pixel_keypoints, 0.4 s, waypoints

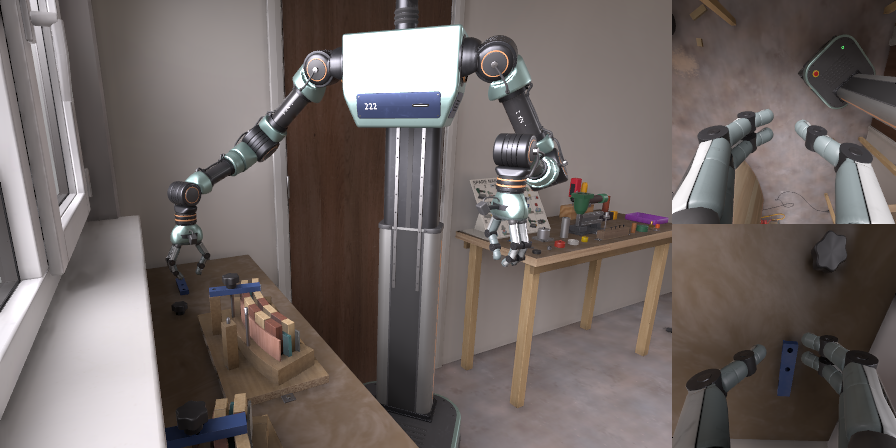R -437 142 1244, -2 97 22, -81 11 -58, 39, tips 0 -28 145, 12 27 147, -12 27 146. L 374 72 933, 0 97 25, -33 -24 91, 23, tips 0 21 145, 12 -19 146, -12 -19 146. Base. Camera 1320, -1 -97 -25

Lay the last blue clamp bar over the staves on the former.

R344520553357573550334577554t500500500i500500500m500500500 L671468500658541503673552497t500501500i500500500m500500500 B500500500
